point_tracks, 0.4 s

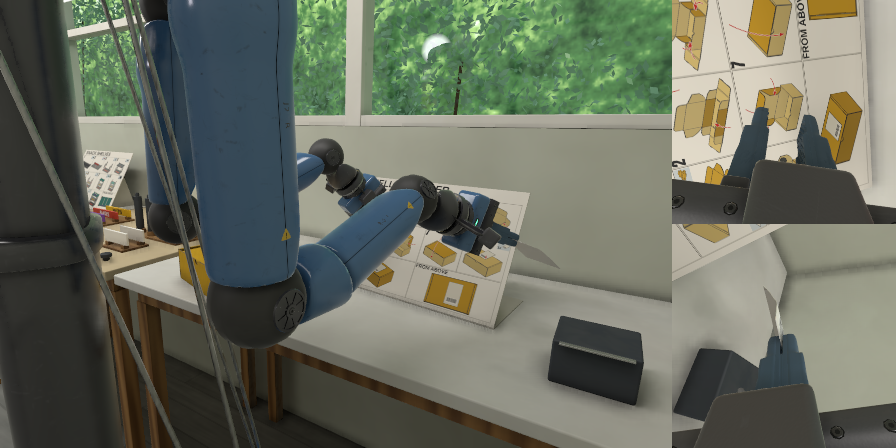R 305 24 756, 84 28 46, 35 -94 -6, 0. L 118 0 994, 62 64 46, -66 74 -12, 28. Base. Camera 405, 1 -97 -23
0: (458.9, 217.5, 0.700)
1: (504.5, 242.1, 0.756)
2: (508.7, 231.5, 0.755)
10: (354.5, 188.6, 0.939)
11: (378.7, 230.8, 0.991)
12: (392.1, 215.6, 0.997)
base: (0.000, 0.000, 0.000)

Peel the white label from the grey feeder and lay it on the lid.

0: (459.7, 217.9, 0.698)
1: (505.1, 242.6, 0.755)
2: (509.4, 231.9, 0.754)
10: (353.2, 188.3, 0.941)
11: (378.0, 229.8, 0.993)
12: (391.1, 214.4, 0.999)
